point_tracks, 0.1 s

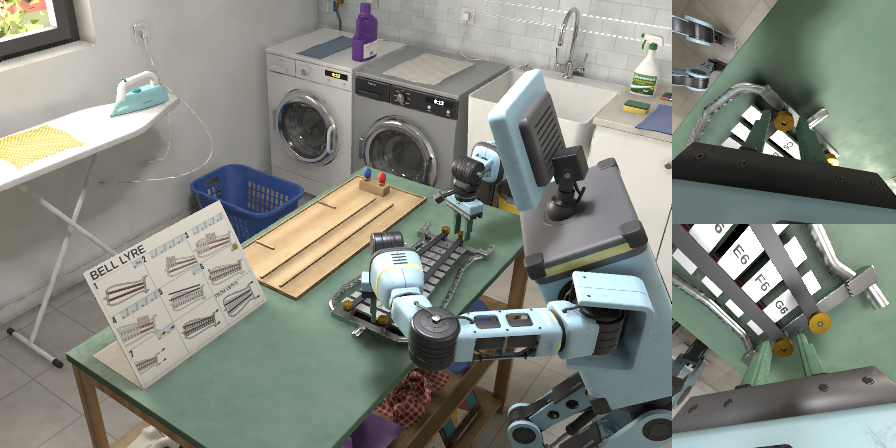R 374 26 2059, 1 86 51, -49 -44 75, 36. L 117 231 1715, -1 86 52, -100 -3 4, 36. Base. Camera 1145, 0 -86 -51
0: (464.3, 196.3, 1.998)
1: (466.7, 236.2, 2.037)
2: (454.8, 227.6, 2.080)
10: (384.3, 276.5, 1.653)
11: (370.8, 315.7, 1.716)
12: (393.7, 316.5, 1.714)
base: (0.000, 0.000, 0.000)

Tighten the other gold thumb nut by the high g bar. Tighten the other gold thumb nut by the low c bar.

0: (464.5, 196.4, 1.998)
1: (465.9, 236.5, 2.036)
2: (455.7, 227.4, 2.081)
10: (384.3, 276.4, 1.653)
11: (370.9, 314.8, 1.719)
12: (393.6, 317.1, 1.711)
